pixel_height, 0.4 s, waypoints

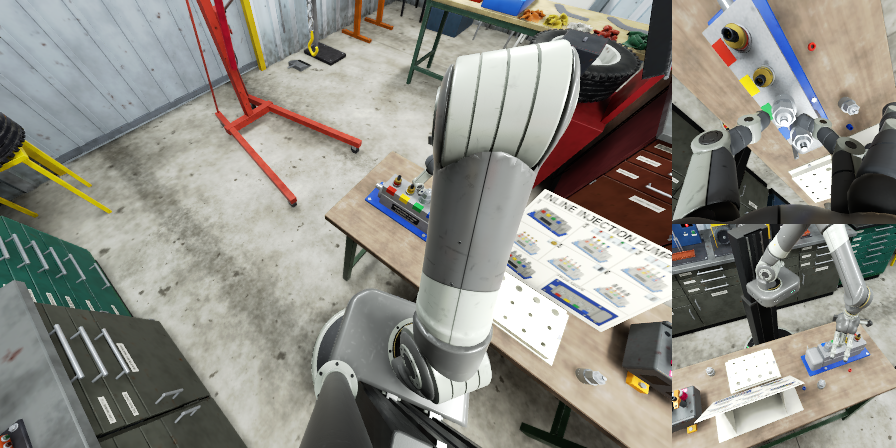R 329 624 489, 1 100 0, 97 -1 24, 36, tips 0 -31 175, 30 124 157, 0 29 178, -30 125 157. Base. Camera 820, 0 87 49, 100 0 0

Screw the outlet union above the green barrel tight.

R429188196500399501499t500500500i500500501m500499500r500499500 B500500500
